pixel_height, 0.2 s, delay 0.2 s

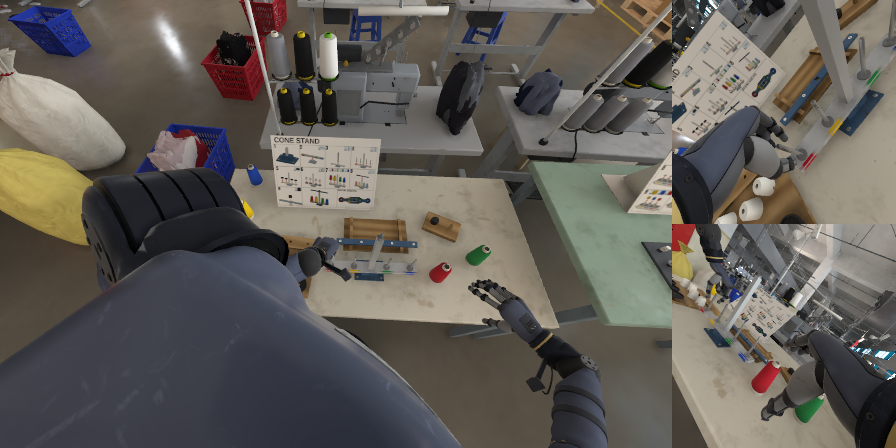R 418 722 145, -34 80 49, -42 -60 68, 96, tips 15 -12 123, 21 106 124, 4 106 125, -13 107 122, -28 104 102. L -17 783 311, 0 100 0, -40 0 -91, 14, tips 15 -26 125, 15 -67 126, 7 -43 71, -10 -41 64, -21 -39 58. Base. Head 44 60. Camera 889, 0 87 50, 100 0 0

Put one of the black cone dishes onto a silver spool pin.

R479304167r500500500 L330257114500500500499t500499500i499500500m499499503r500500503l501500501 B500500500 E499500
